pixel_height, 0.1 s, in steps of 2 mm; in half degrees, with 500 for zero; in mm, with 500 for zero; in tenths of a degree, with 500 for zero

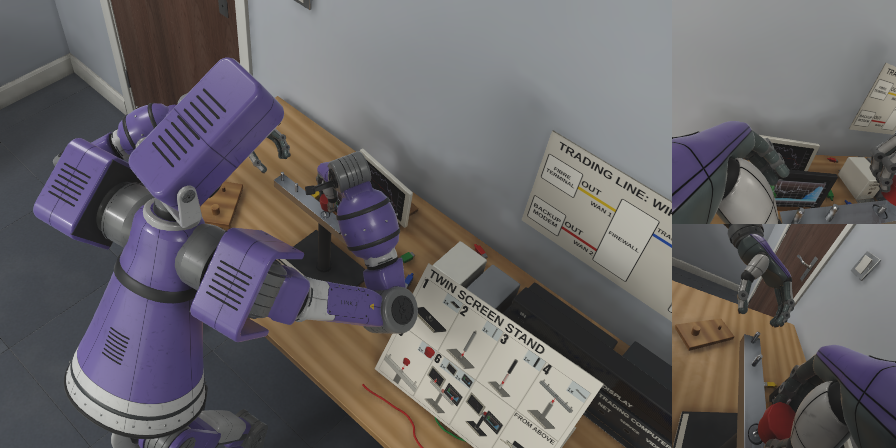R 23 1272 1129, 1 100 0, -25 0 97, 30, tips 15 25 124, 24 70 125, 7 70 125, -10 43 56. L -109 1278 1258, 55 63 -55, -72 1 -70, 56, tips 15 -12 125, 21 -82 125, 4 -82 125, -12 -82 121. Base. Camera 2320, 2 77 64, 100 -3 0

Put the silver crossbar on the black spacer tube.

R325201521499498501485t503517495i498489498m500495499r500500500 L270163509494499496501t500500500i500500500m500500500r500500500
